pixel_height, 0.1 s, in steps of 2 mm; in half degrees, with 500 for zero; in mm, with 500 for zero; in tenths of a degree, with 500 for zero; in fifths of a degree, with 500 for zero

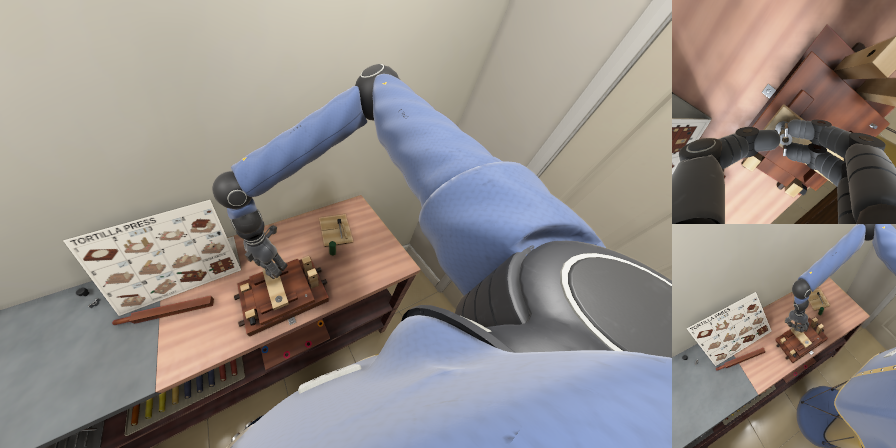R -240 712 405, 0 100 0, 86 0 -50, 6, tips 0 -16 158, 15 13 159, -15 13 160. Base. Head -30 49. Camera 1708, 0 76 66, 100 0 0

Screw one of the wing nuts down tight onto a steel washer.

R268268496500500500494t500502499i500499499m500498499 B500500500
